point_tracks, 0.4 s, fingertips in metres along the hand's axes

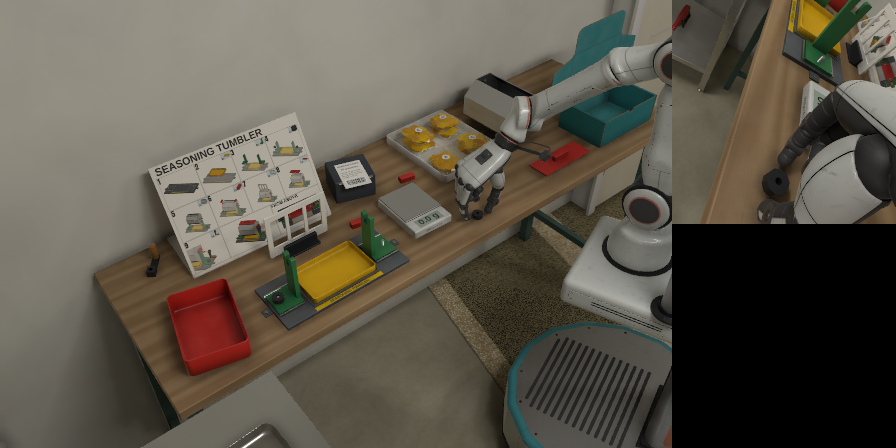R 385 -35 1811, 7 75 66, -93 29 -24, 25, tips 21 34 176, 21 99 178, 9 62 105, -14 57 93, -31 55 84. Base. Camera 1218, -7 -75 -66
0: (480.3, 174.8, 1.732)
1: (484.2, 207.7, 1.816)
2: (469.6, 212.5, 1.805)
3 thumb: (0.021, 0.034, 0.176)
4 index: (0.021, 0.099, 0.178)
5 middle: (0.009, 0.062, 0.105)
6 ring: (-0.014, 0.057, 0.093)
7 little: (-0.031, 0.055, 0.084)
base: (0.000, 0.000, 0.000)

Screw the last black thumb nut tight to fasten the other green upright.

0: (480.4, 175.6, 1.732)
1: (483.6, 208.6, 1.817)
2: (470.1, 213.0, 1.807)
3 thumb: (0.021, 0.036, 0.176)
4 index: (0.021, 0.096, 0.178)
5 middle: (0.009, 0.061, 0.105)
6 ring: (-0.014, 0.057, 0.094)
7 little: (-0.031, 0.056, 0.084)
